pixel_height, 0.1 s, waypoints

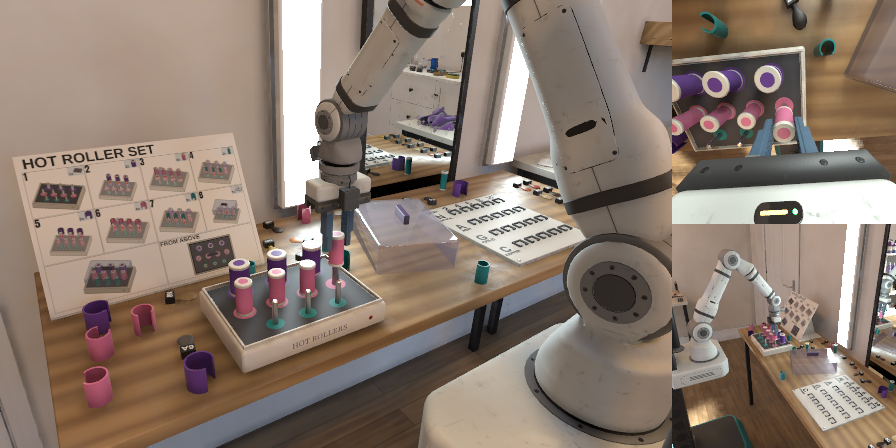R 13 395 793, 0 100 0, 84 0 54, 29. Base. Camera 533, 1 41 91, 100 -3 0

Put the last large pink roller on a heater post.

R335243129500501499490
